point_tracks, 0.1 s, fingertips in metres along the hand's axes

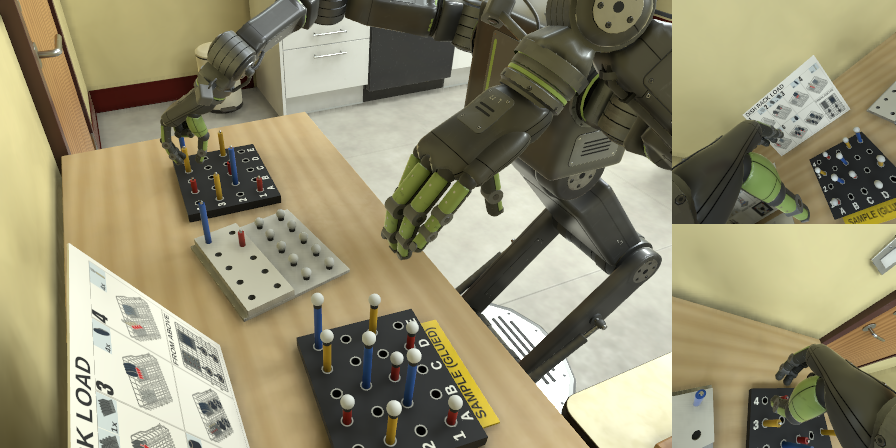R -282 -130 1018, 0 79 62, -99 -8 10, 22, tips 15 28 124, 24 65 126, 7 65 125, -9 40 66, -22 40 59. L 109 -5 526, 0 79 61, 93 -23 30, 96, tips 15 12 123, 21 -106 124, 4 -106 125, -13 -107 122, -28 -104 102. Base. Camera 678, 0 -79 -61
0: (176.8, 97.0, 0.944)
1: (199.0, 156.0, 1.016)
2: (177.8, 154.6, 1.020)
3 thumb: (0.015, 0.028, 0.124)
4 index: (0.024, 0.065, 0.126)
5 middle: (0.007, 0.065, 0.125)
6 ring: (-0.009, 0.040, 0.066)
7 little: (-0.022, 0.040, 0.059)
10: (462.2, 106.2, 0.453)
11: (493.3, 204.8, 0.544)
12: (392.3, 231.4, 0.509)
13 thumb: (0.015, 0.012, 0.123)
14 index: (0.021, -0.106, 0.124)
15 middle: (0.004, -0.106, 0.125)
16 ring: (-0.013, -0.107, 0.122)
17 little: (-0.028, -0.104, 0.102)
base: (0.000, 0.000, 0.000)

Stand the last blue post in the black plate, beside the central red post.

0: (180.5, 109.7, 0.906)
1: (203.4, 170.1, 0.977)
2: (181.4, 168.6, 0.982)
10: (462.2, 106.2, 0.453)
11: (493.4, 204.9, 0.543)
12: (392.4, 231.5, 0.509)
